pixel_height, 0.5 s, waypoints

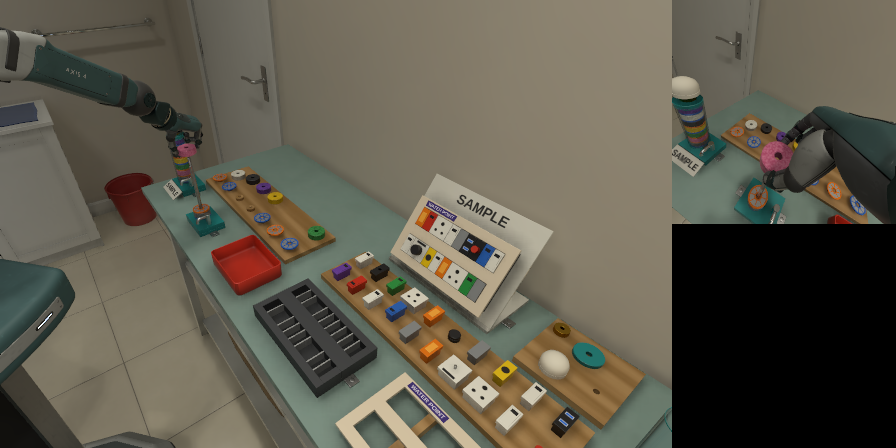R -416 466 1025, -25 92 30, 75 0 66, 29, tips 15 16 124, 15 76 126, 6 45 64. Base. Camera 718, -1 58 81, 100 1 0

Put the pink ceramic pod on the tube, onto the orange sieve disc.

R196187124499500500485t500509499i501491499m500500500 B500500500
